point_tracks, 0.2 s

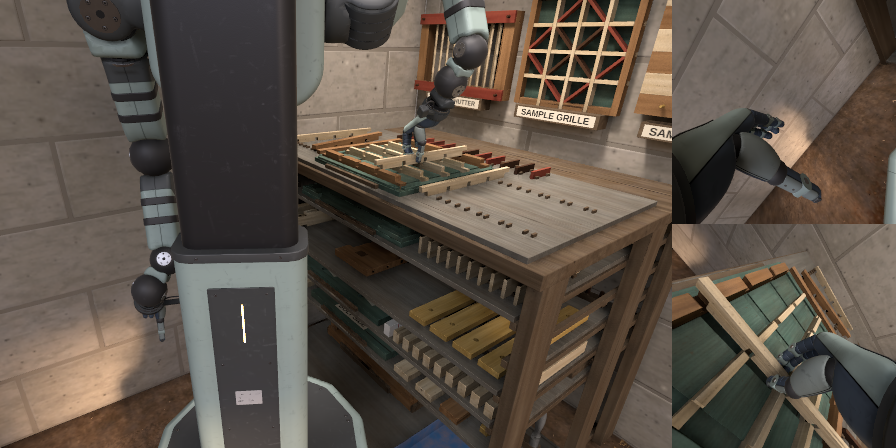R 197 -165 1045, 7 94 34, -57 -24 79, 5, tips 12 30 105, 20 48 105, 5 48 104, -8 36 47. L -442 252 1047, -6 89 46, 50 43 -76, 81, tips 13 10 103, 18 -89 104, 3 -89 105, -11 -90 102. Base. Camera 1150, 3 -92 -40
0: (413.9, 106.9, 1.005)
1: (418.0, 157.3, 1.035)
2: (410.7, 156.1, 1.055)
3: (0.012, 0.030, 0.105)
4: (0.020, 0.048, 0.105)
5: (0.005, 0.048, 0.104)
6: (-0.008, 0.036, 0.047)
10: (150.9, 284.4, 0.992)
11: (161.2, 336.6, 1.009)
12: (154.0, 312.1, 1.085)
13: (0.013, 0.010, 0.103)
14: (0.018, -0.089, 0.104)
15: (0.003, -0.089, 0.105)
16: (-0.011, -0.090, 0.102)
base: (0.000, 0.000, 0.000)

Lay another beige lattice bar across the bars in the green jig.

0: (417.0, 108.8, 0.999)
1: (417.5, 159.0, 1.038)
2: (411.8, 157.5, 1.054)
3: (0.012, 0.042, 0.100)
4: (0.019, 0.044, 0.103)
5: (0.005, 0.045, 0.103)
10: (151.0, 284.3, 0.992)
11: (161.2, 336.5, 1.009)
12: (154.0, 312.0, 1.085)
